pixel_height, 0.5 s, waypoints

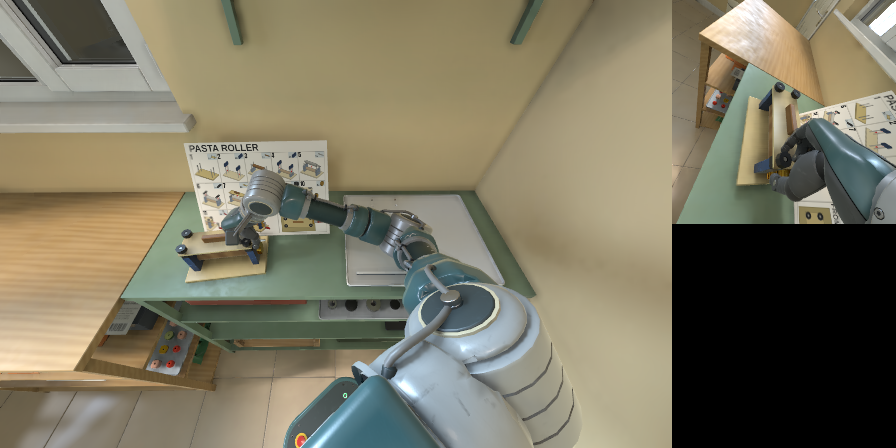R -240 499 348, 2 100 0, -95 2 31, 21, tips 15 22 124, 15 72 125, 7 43 74, -10 40 66, -21 39 59. Base. Head -39 50. Camera 619, 0 77 64, 100 0 0

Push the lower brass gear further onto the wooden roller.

R253246115500500500492t500500500i500496499m500500500r500500500l500500500 B500500500
